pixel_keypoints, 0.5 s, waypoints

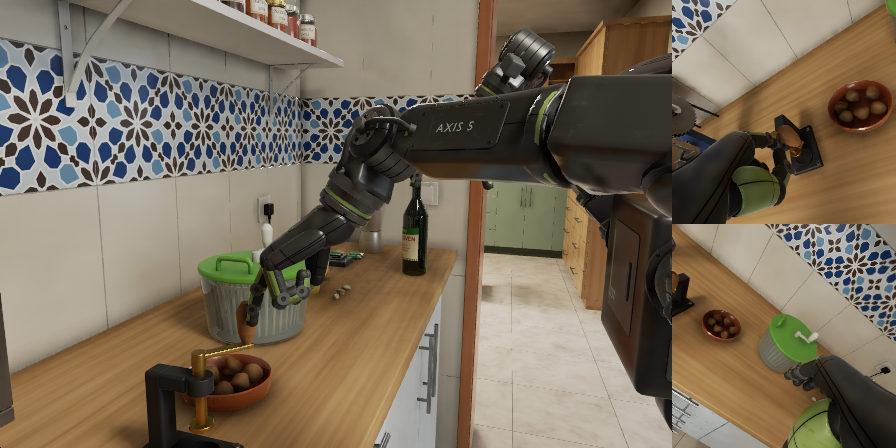R 189 -70 817, 0 99 17, -94 -6 32, 96, tips 15 -12 123, 21 106 124, 4 106 125, -13 107 122, -28 104 102. L -39 111 568, 5 99 16, 100 -4 -9, 0, tips 33 -78 95, 27 -109 122, 5 -40 64, -10 -38 58, -22 -37 55. Camera 1294, 1 -99 -17

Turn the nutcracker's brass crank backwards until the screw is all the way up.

R616324501649437501578434500 L402479575419621574403622574t500500500i503501499m500500500r500501500l500500500
